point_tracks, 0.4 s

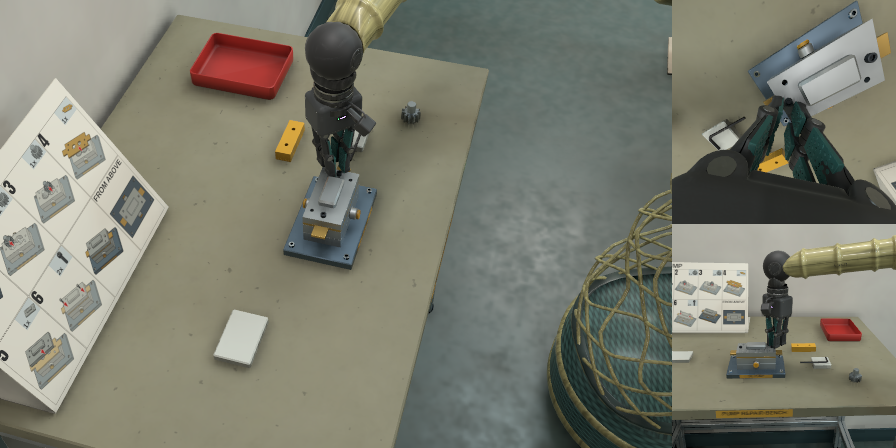R -5 -112 1458, -1 65 76, -88 35 -31, 14. Camera 1132, 0 -65 -76
0: (332.6, 105.2, 1.367)
1: (341.0, 154.7, 1.463)
2: (323.5, 161.2, 1.452)

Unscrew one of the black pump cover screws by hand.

0: (343.3, 105.7, 1.368)
1: (354.1, 161.2, 1.454)
2: (330.6, 155.2, 1.463)
